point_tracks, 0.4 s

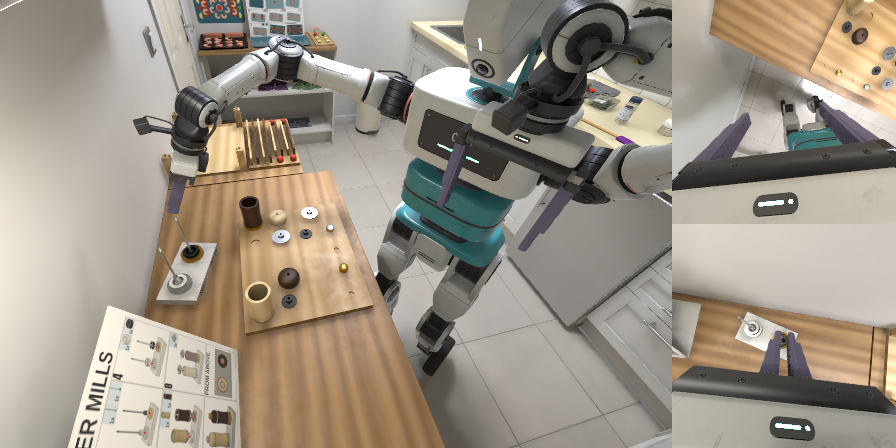R -389 -45 740, -46 70 54, -27 -69 67, 12. L 237 -10 496, -4 70 71, -73 -51 46, 128. Base. Camera 719, 4 -70 -71
0: (182.3, 164.0, 0.674)
1: (172.3, 208.8, 0.729)
2: (173.4, 200.1, 0.750)
10: (516.6, 152.6, 0.410)
11: (441.6, 195.4, 0.530)
12: (529.2, 241.8, 0.461)
base: (0.000, 0.000, 0.000)

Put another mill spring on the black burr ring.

0: (178.9, 168.9, 0.680)
1: (169.4, 211.3, 0.739)
2: (170.1, 205.8, 0.752)
10: (516.5, 152.7, 0.410)
11: (441.5, 195.5, 0.530)
12: (529.1, 241.9, 0.461)
